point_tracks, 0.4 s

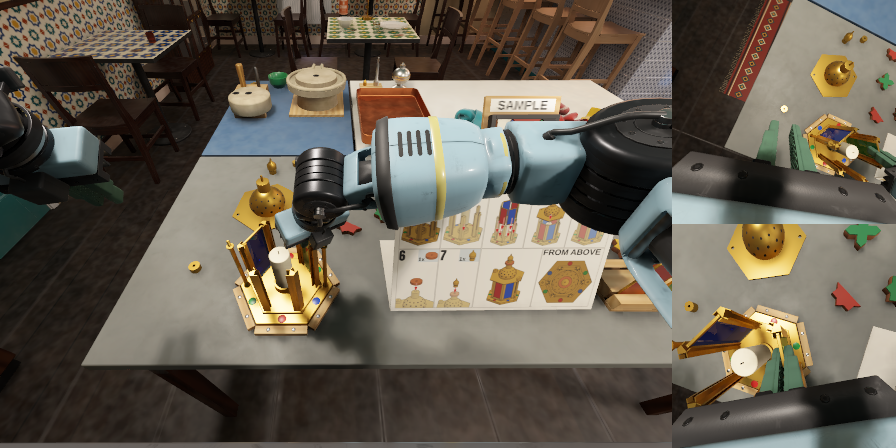R -57 31 545, -19 39 90, 87 -37 34, 3. L -335 -41 406, -7 31 95, 98 -15 12, 16. Base. Head 0 47. Camera 556, 0 -68 -73
0: (312.6, 212.8, 0.437)
1: (300.0, 241.2, 0.541)
2: (310.9, 236.5, 0.549)
10: (21.6, 148.2, 0.292)
11: (117.1, 192.8, 0.408)
12: (89.9, 196.3, 0.403)
base: (0.000, 0.000, 0.000)
head: (-0.001, 0.822)

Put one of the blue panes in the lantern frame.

0: (312.8, 213.9, 0.438)
1: (297.1, 243.2, 0.540)
2: (313.9, 236.0, 0.552)
10: (21.5, 148.3, 0.292)
11: (117.1, 192.9, 0.408)
12: (89.9, 196.4, 0.403)
